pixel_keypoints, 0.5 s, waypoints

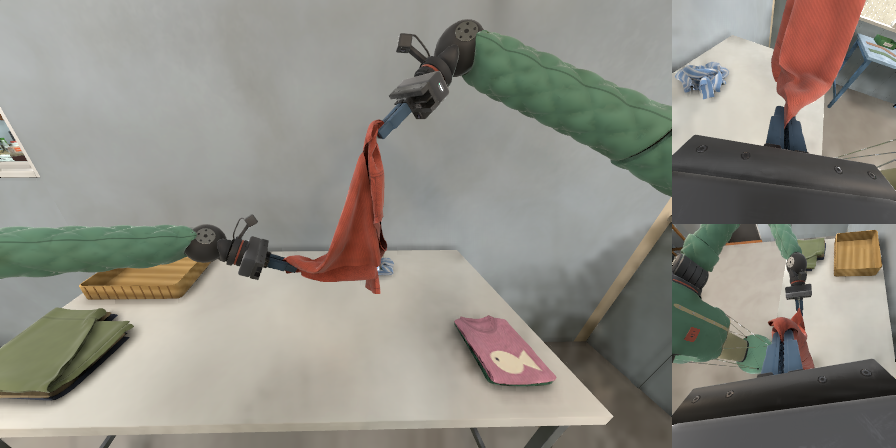R 95 -189 455, -69 72 9, -31 -41 86, 3. L -114 110 583, 89 32 33, 17 43 -89, 3. Base. Head 0 25. Camera 1458, 0 -90 -43

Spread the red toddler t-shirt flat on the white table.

R572281506533348497529348485 L425567526471584512470573523 B500500500 E499501
